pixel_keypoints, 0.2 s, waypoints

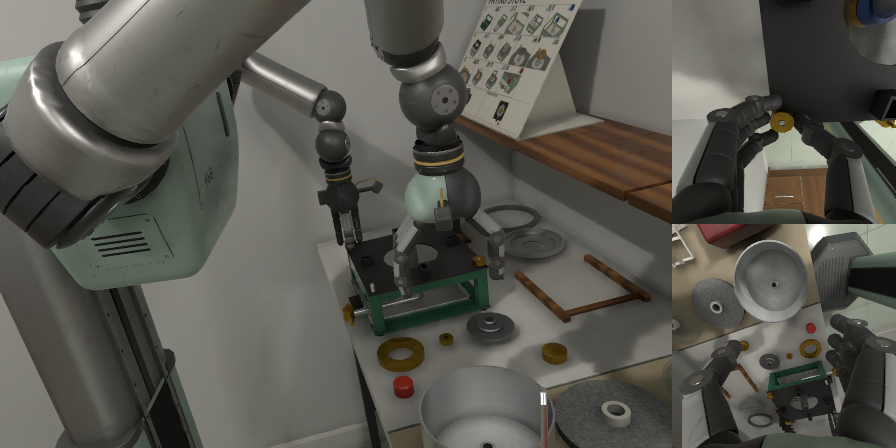R 150 65 706, 17 91 39, -98 12 14, 99, tips 0 -59 145, 23 58 147, 0 58 147, -23 58 147. L 33 37 1268, 17 91 38, 5 38 -92, 25, tips 0 19 145, 23 -12 145, 0 -23 147, -23 -13 145. Base. Camera 1448, -17 -91 -38

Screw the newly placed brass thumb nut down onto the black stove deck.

R604445499660564499565579500t500500500i500500500m500500500r500500500 L504452502519526501505518502t500507500i500490501m500494500r500490501 B500499500
